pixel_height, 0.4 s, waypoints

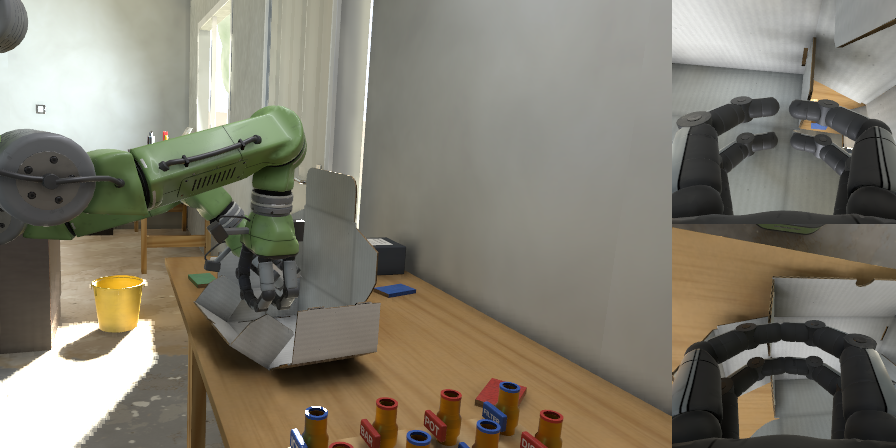R -92 276 822, -4 100 8, -51 -9 86, 0, tips 18 -7 129, 18 3 129, -18 6 130, -18 -4 130. L -75 293 1037, 66 72 21, -41 11 91, 7, tips 18 11 127, 18 -12 131, -18 -13 131, -18 14 130. Base. Camera 372, 1 17 99, 100 -6 0

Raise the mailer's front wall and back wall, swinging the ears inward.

R263307096500500500500t501496500i500503500m500500499r500499499 L286283073499500500493t500484491i500527478m500527478r500473479 B500500500
